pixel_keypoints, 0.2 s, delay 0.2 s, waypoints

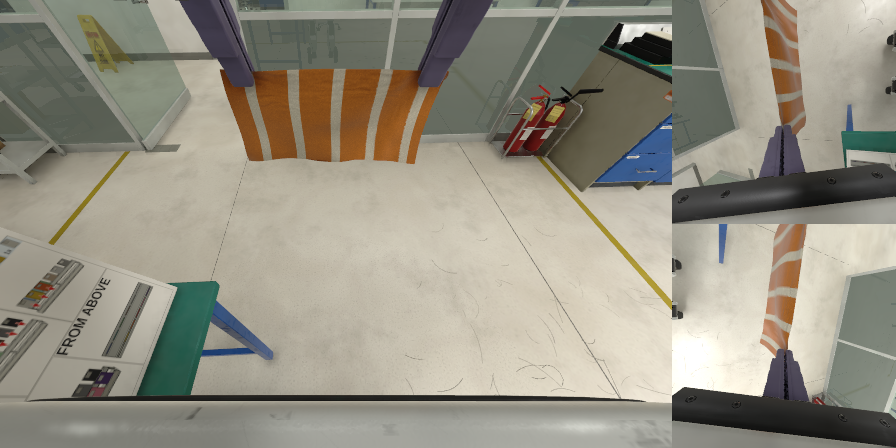R 108 -173 264, 0 17 98, 0 -98 17, 2. L -108 -173 265, 0 17 99, 0 99 -17, 2. Base. Head 0 52. Camera 538, 0 -62 -79

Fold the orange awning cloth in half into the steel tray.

R670093505595279504594260501 L329093505404279504405258501 B501500500 E499499
